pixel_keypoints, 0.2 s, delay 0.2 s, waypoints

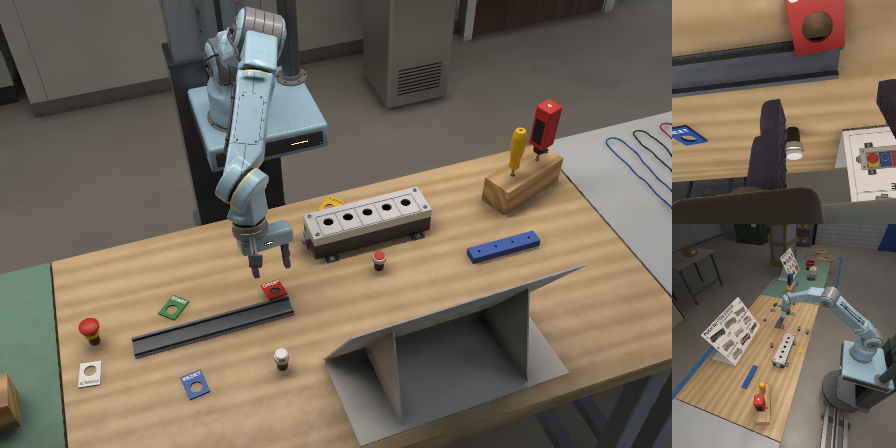R -153 92 1445, 10 84 53, 92 -29 28, 54. Base. Camera 1170, -2 -71 -70

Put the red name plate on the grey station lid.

R414516522 B500500500
